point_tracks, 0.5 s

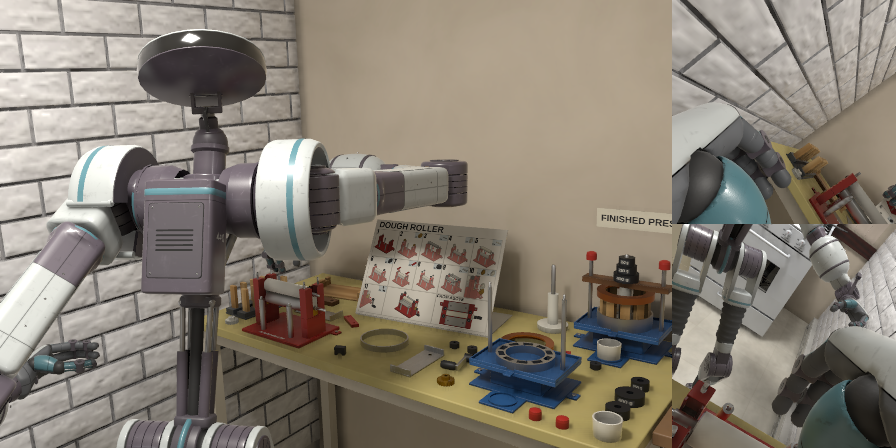R -136 110 1827, 5 98 21, -66 19 -72, 48, tips 21 24 153, 34 92 155, 9 92 155. L -584 314 1542, 96 -6 27, 28 22 -94, 60, tips 21 -18 153, 30 -98 155, 6 -98 154. Base. Camera 675, -5 -98 -20
0: (283.7, 220.4, 1.802)
1: (295.2, 259.4, 1.852)
2: (277.9, 265.0, 1.803)
3: (0.021, 0.024, 0.153)
4: (0.034, 0.092, 0.155)
5: (0.009, 0.092, 0.155)
10: (33.0, 361.6, 1.509)
11: (86.8, 362.6, 1.504)
12: (89.3, 348.8, 1.579)
13: (0.021, -0.018, 0.153)
14: (0.030, -0.098, 0.155)
15: (0.006, -0.098, 0.154)
base: (0.000, 0.000, 0.000)

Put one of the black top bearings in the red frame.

0: (283.6, 218.5, 1.802)
1: (293.6, 258.1, 1.847)
2: (279.3, 262.7, 1.806)
3: (0.027, 0.031, 0.154)
4: (0.030, 0.084, 0.155)
5: (0.006, 0.089, 0.155)
10: (33.2, 361.4, 1.509)
11: (86.9, 362.4, 1.505)
12: (89.5, 348.7, 1.580)
13: (0.022, -0.018, 0.153)
